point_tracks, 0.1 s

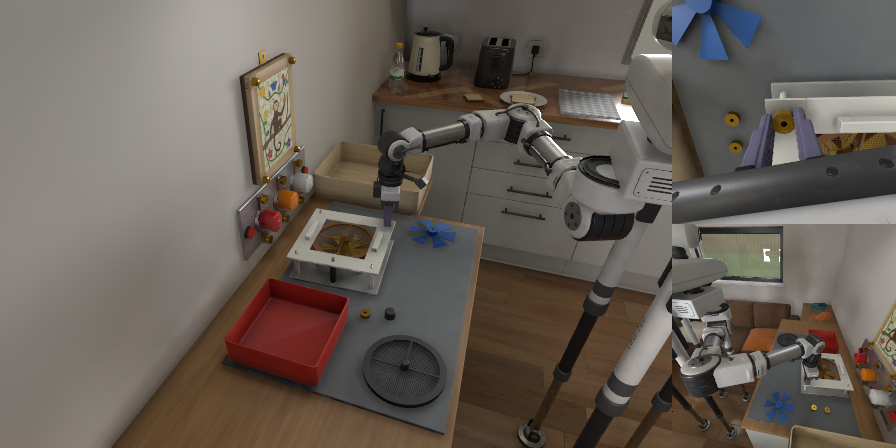R 146 -14 1247, 0 82 57, -9 57 -82, 23. Base. Camera 798, 0 -82 -57
0: (389.5, 180.9, 1.178)
1: (386.7, 213.9, 1.264)
2: (386.7, 222.4, 1.229)
base: (0.000, 0.000, 0.000)

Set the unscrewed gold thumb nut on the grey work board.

0: (389.5, 181.0, 1.177)
1: (386.6, 216.2, 1.254)
2: (386.7, 220.2, 1.238)
